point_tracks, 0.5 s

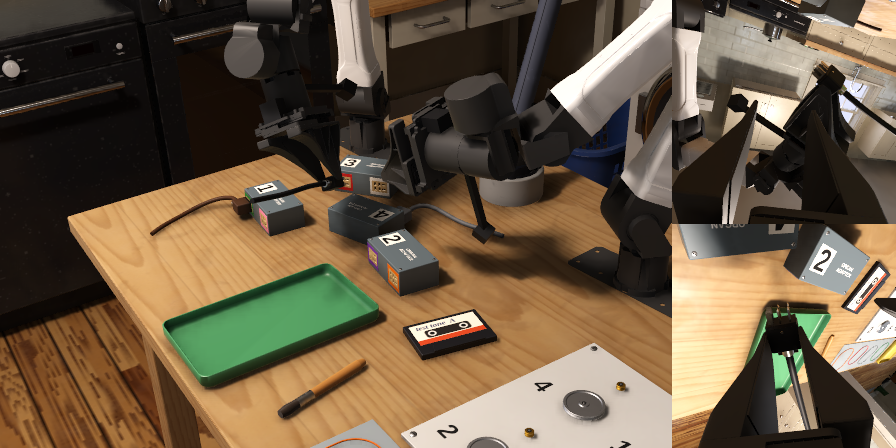R -9 -70 1276, 30 95 1, 80 -24 -55, 24. L 86 -74 1239, -64 -17 75, -72 48 -51, 42. Camera 682, -7 -87 -49
0: (302.9, 91.5, 1.275)
1: (316.1, 177.3, 1.288)
2: (340.9, 168.7, 1.263)
10: (464.1, 180.7, 1.150)
11: (382.5, 179.3, 1.223)
12: (413.4, 159.0, 1.255)

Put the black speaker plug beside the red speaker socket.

0: (307.5, 86.8, 1.282)
1: (333.7, 166.8, 1.265)
2: (354.4, 154.9, 1.256)
10: (470.4, 178.9, 1.138)
11: (386.4, 171.5, 1.208)
12: (417.4, 149.5, 1.238)
